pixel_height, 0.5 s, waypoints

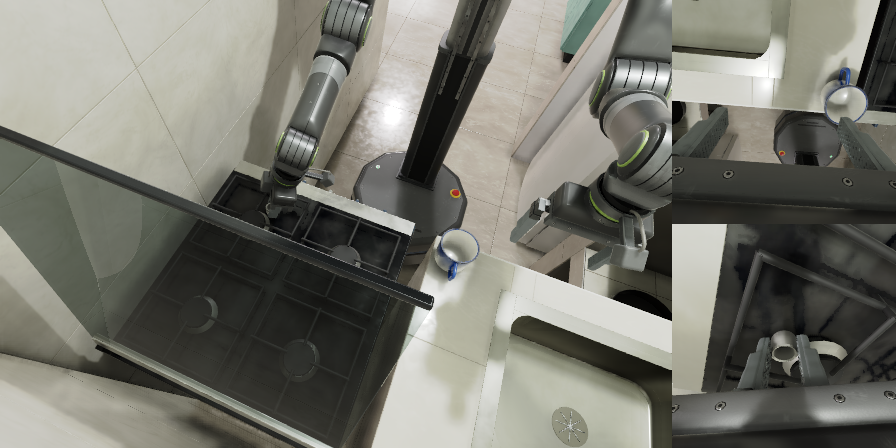R -122 728 456, -32 95 -3, 10 0 -100, 25. L 362 495 246, 0 100 0, -92 0 38, 110. Camera 748, 3 87 49, 100 -4 0

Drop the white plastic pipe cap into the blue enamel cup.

R279195068500501498495
